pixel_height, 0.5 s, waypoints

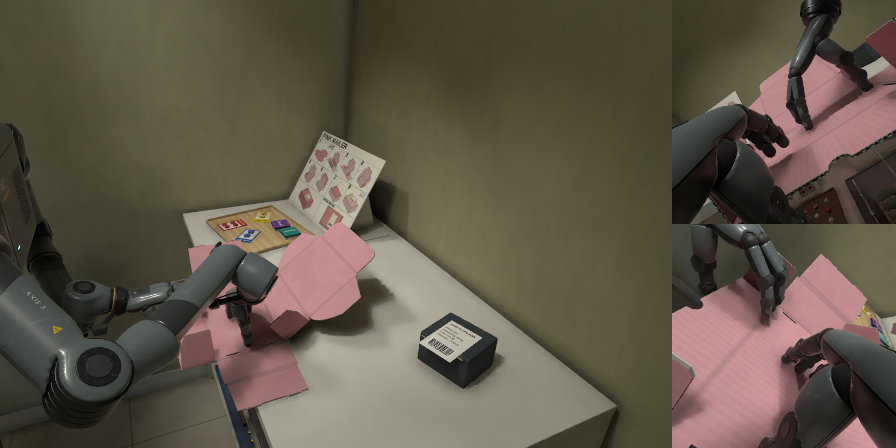R -196 664 859, 1 100 3, -44 -2 90, 95, tips 17 -6 123, 29 104 124, 6 105 125, -18 105 121. L -342 678 901, 56 80 21, -71 60 -37, 76, tips 17 0 124, 28 -93 125, 6 -93 124, -17 -93 121. Base. Camera 681, 1 42 91, 100 -3 0

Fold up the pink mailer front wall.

R240331004495499500499t499500500i500501500m500498502r500499500 L195301039485502531489t500499500i500500500m500500500r500500500
